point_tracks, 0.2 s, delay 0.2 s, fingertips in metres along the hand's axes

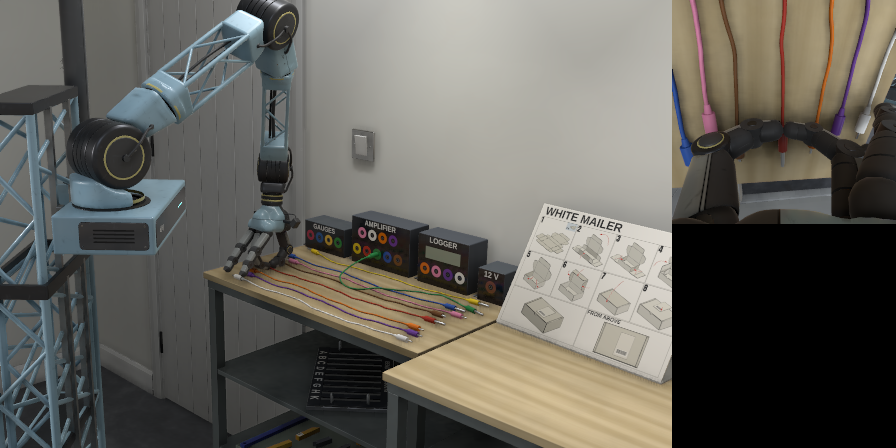R -184 121 2415, -5 99 14, -68 6 -73, 0, tips 0 -14 157, 30 117 163, 0 9 160, -30 120 161. Base. Camera 757, 1 -97 -26
0: (269.9, 223.9, 2.398)
1: (270.6, 266.8, 2.422)
2: (265.2, 267.6, 2.408)
3 thumb: (0.000, -0.014, 0.157)
4 index: (0.030, 0.117, 0.163)
5 middle: (0.000, 0.009, 0.160)
6 ring: (-0.030, 0.120, 0.161)
base: (0.000, 0.000, 0.000)

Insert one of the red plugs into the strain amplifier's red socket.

0: (266.6, 216.1, 2.408)
1: (270.5, 259.8, 2.416)
2: (265.0, 260.2, 2.402)
3 thumb: (0.000, -0.011, 0.156)
5 middle: (0.000, 0.005, 0.158)
6 ring: (-0.030, 0.116, 0.164)
